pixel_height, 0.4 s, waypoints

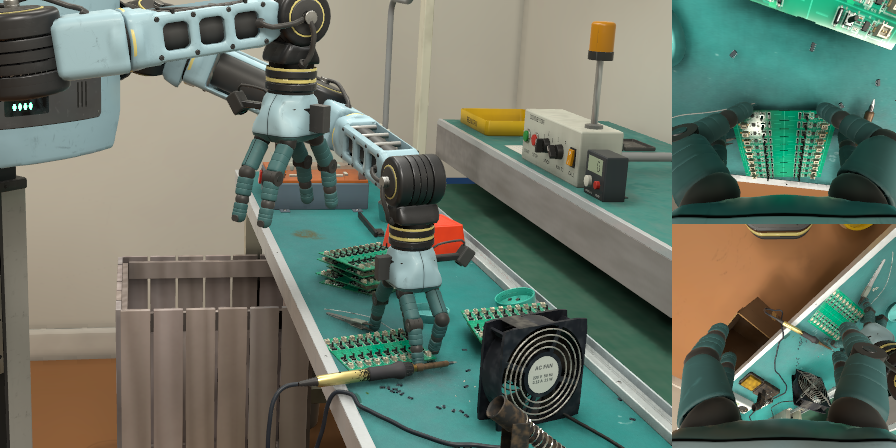R -47 289 1246, 0 100 0, 57 0 82, 112, tips 19 -66 131, 19 66 131, -19 66 131, -19 -66 131. L 116 498 1363, 3 100 1, 35 0 -94, 61, tips 19 39 122, 19 -38 121, -19 -76 127, -19 72 128. Camera 509, 1 24 97, 100 -4 0

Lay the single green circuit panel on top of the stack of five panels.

R286203221500500500500 L405336017506499484501t500500500i500499501m500500500r500500500
